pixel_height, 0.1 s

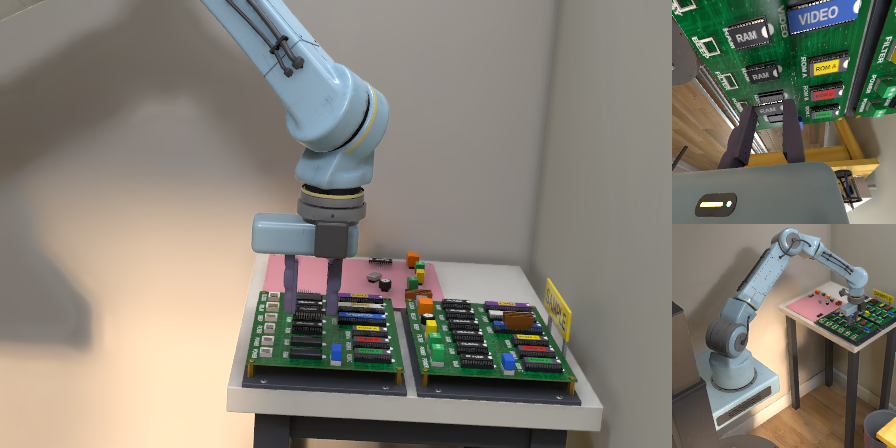R 12 358 1090, 0 100 1, 100 0 3, 30. Camera 416, 2 24 97, 100 -6 0

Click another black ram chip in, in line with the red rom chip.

R323317044500502500470
